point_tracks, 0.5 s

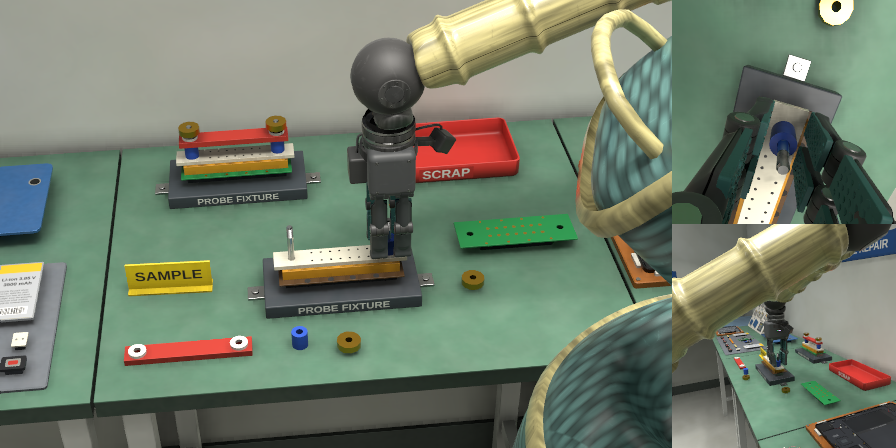R 67 14 1421, 3 79 61, 9 60 -79, 28. Camera 963, -3 -79 -61
0: (387.7, 155.6, 1.348)
1: (385.5, 222.7, 1.440)
2: (390.2, 245.9, 1.402)

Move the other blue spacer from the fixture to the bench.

0: (387.4, 157.8, 1.349)
1: (386.0, 228.7, 1.435)
2: (389.0, 243.7, 1.410)
